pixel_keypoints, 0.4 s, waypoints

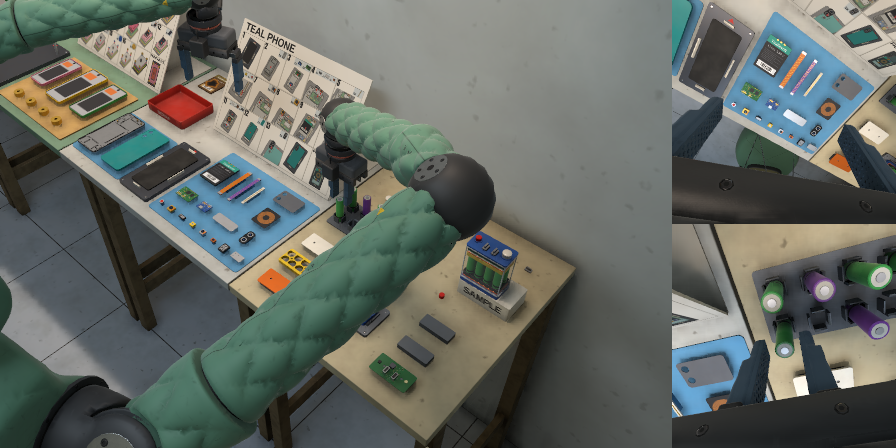R 12 -63 1481, 0 71 71, 74 48 -48, 30. L -261 -309 1416, 0 71 71, 93 26 -26, 110. Camera 1882, 0 -70 -71

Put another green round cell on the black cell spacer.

R504395499499452497509461503 L370207500405293500351274500
